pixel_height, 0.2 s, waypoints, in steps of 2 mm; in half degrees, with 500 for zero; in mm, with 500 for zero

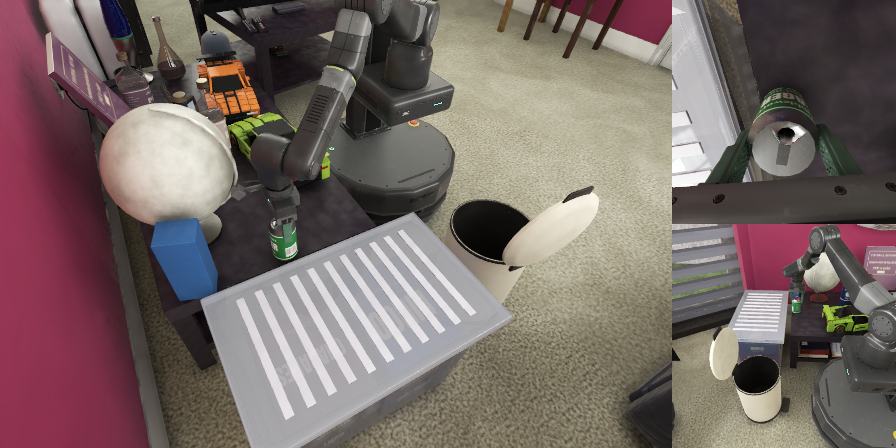R -122 690 627, 0 100 0, -40 0 92, 63. Camera 1137, 1 73 68, 100 -2 0

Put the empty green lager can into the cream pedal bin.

R282222232500501500498
